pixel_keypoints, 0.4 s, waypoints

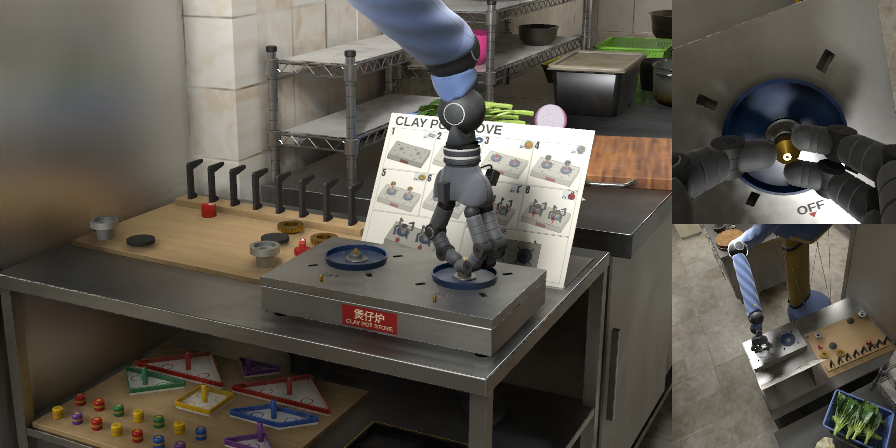R 211 72 1726, 4 96 26, 61 18 -77, 8, tips 0 -17 158, 15 15 160, -15 11 159. Base. Camera 1450, -2 -96 -29

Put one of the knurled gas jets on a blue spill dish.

R624457500621560498629564501t500505499i500494496m500498500 B500501500
